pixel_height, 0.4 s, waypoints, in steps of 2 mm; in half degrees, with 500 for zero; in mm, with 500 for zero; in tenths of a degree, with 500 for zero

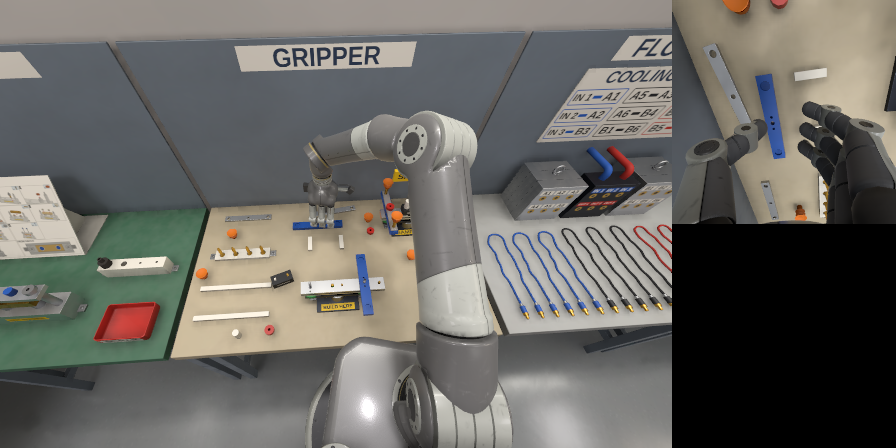R -42 771 611, 0 100 -1, -12 -1 -99, 43, tips 0 -35 176, 30 32 178, 0 32 178, -30 32 178. Base. Camera 1726, 0 80 59, 100 0 0

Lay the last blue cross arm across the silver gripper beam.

R321217451501478501499t500500500i500500500m500500500r500500500 B500500500
